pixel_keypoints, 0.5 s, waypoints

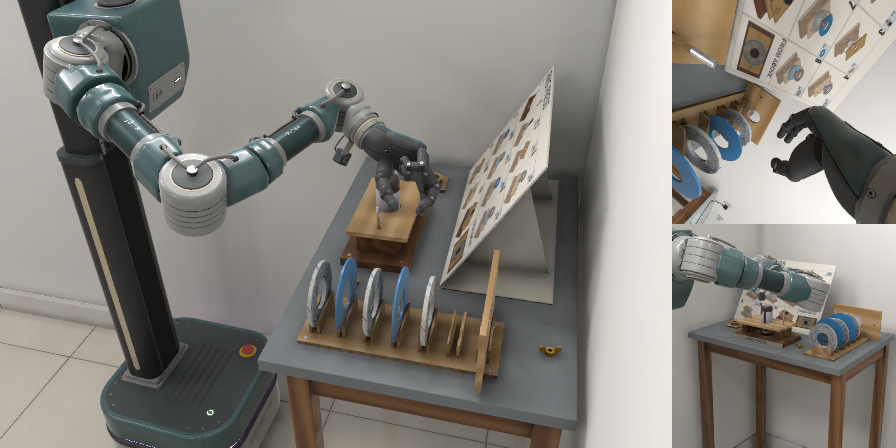R 113 -33 1047, 2 79 -61, 98 10 15, 32, tips 15 24 124, 24 70 125, 6 70 126, -10 40 66, -22 39 59. Base. Camera 1540, -5 -83 -56

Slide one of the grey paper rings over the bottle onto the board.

R610431461582531508617538488t500500500m500500500r500500499l500500500 B500500500
